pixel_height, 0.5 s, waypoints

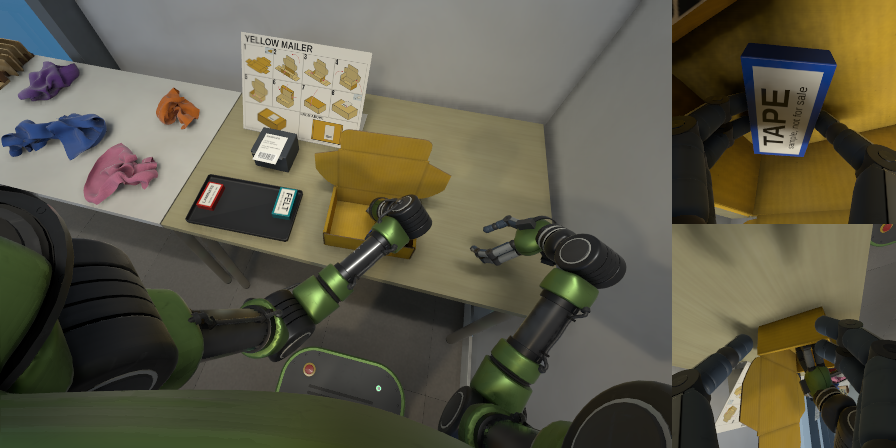R 361 669 327, -49 82 31, -54 0 -84, 55, tips 0 -37 146, 12 35 147, -12 35 147. L 147 782 429, 19 96 22, -76 0 66, 50, tips 0 33 145, 12 -35 147, -12 -34 147. Base. Camera 806, 0 87 49, 100 0 0

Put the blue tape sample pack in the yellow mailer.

R483239137500500500501t500500500i500500500m500500500 L386225025500499499512t500508500i500494500m500493500 B501501500
